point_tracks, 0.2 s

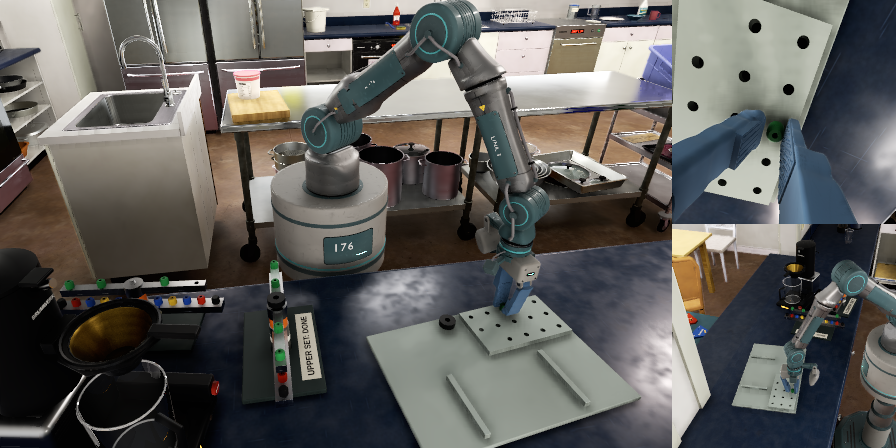R 377 178 1020, 2 85 52, -30 -49 82, 20. Base. Camera 720, -1 -86 -52
0: (511.0, 258.5, 0.958)
1: (506.4, 307.1, 1.004)
2: (495.9, 295.9, 1.037)
base: (0.000, 0.000, 0.000)

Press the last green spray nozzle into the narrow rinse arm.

0: (511.0, 258.4, 0.958)
1: (503.8, 304.2, 1.012)
2: (498.5, 298.6, 1.028)
